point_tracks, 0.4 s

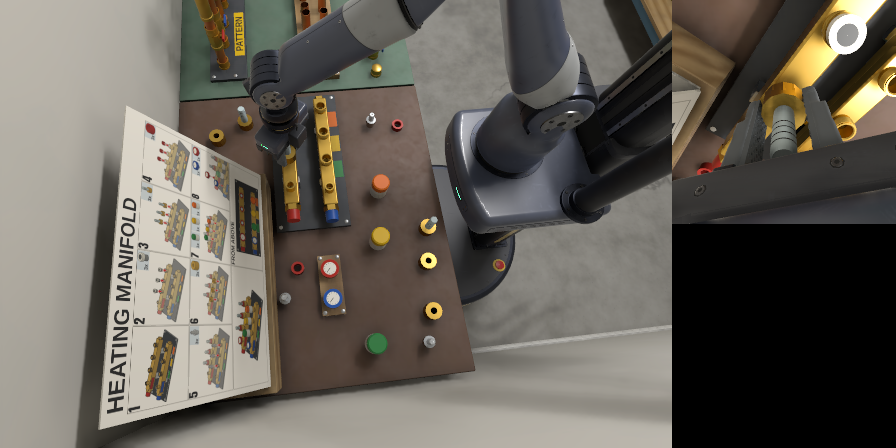R -104 -152 779, -3 32 95, 51 -81 29, 34. Base. Camera 801, 3 -31 -95
0: (279.9, 118.7, 0.665)
1: (279.5, 161.6, 0.771)
2: (293.4, 142.5, 0.786)
base: (0.000, 0.000, 0.000)

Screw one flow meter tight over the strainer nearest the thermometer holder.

0: (279.6, 119.3, 0.665)
1: (275.6, 153.2, 0.777)
2: (296.8, 150.9, 0.780)
